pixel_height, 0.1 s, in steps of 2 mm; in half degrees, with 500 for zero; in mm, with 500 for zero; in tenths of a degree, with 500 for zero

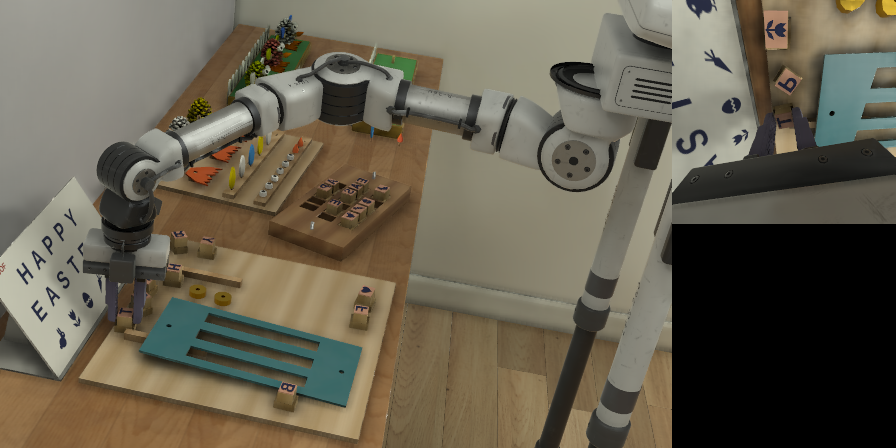R -196 822 1177, 0 100 0, 100 0 1, 24. Base. Camera 1661, 6 48 88, 99 -13 0

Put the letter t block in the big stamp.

R124311419500500500485 B500500500
